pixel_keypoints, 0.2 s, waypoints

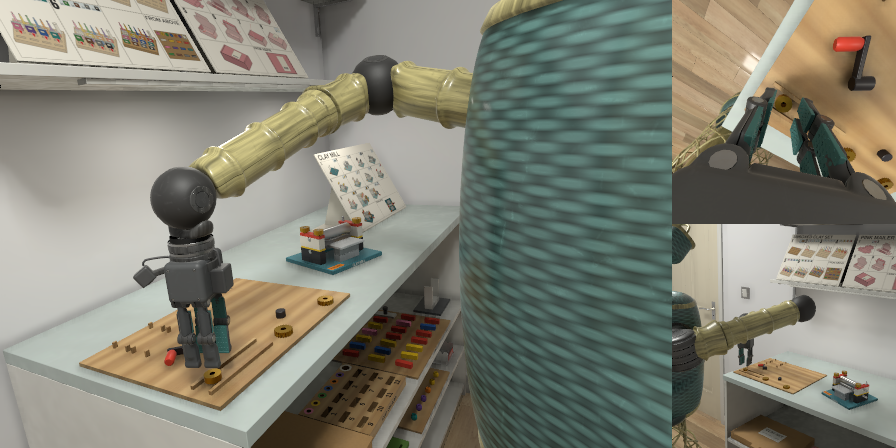R -193 187 678, 8 97 24, 14 -24 96, 31. Base. Camera 395, -7 -97 -24

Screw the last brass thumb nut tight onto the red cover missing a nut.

R360582503 B500500500
